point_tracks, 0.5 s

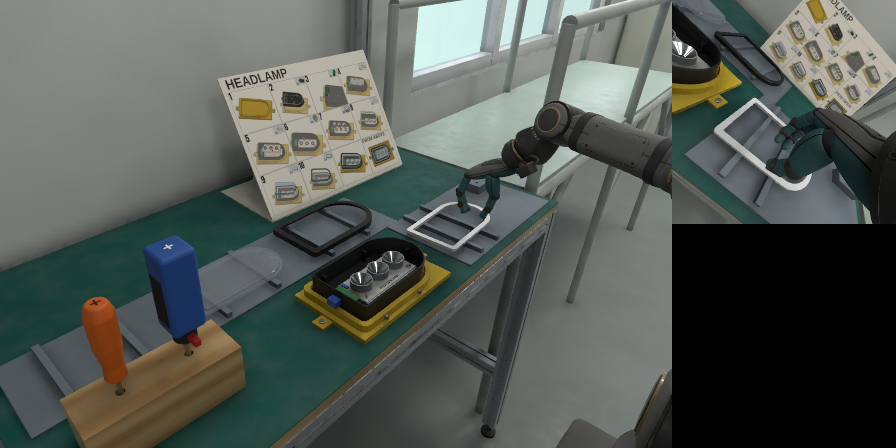R 262 -27 926, -7 89 45, -75 -35 57, 23, tips 12 22 104, 20 57 105, 5 57 105. Base. Camera 507, 1 -86 -51
0: (487.1, 148.0, 0.872)
1: (484.1, 212.7, 0.913)
2: (463.6, 205.2, 0.938)
3: (0.012, 0.022, 0.104)
4: (0.020, 0.057, 0.105)
5: (0.005, 0.057, 0.105)
base: (0.000, 0.000, 0.000)

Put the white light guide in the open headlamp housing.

0: (489.6, 152.4, 0.872)
1: (486.4, 217.0, 0.913)
2: (465.6, 209.5, 0.937)
3: (0.012, 0.021, 0.104)
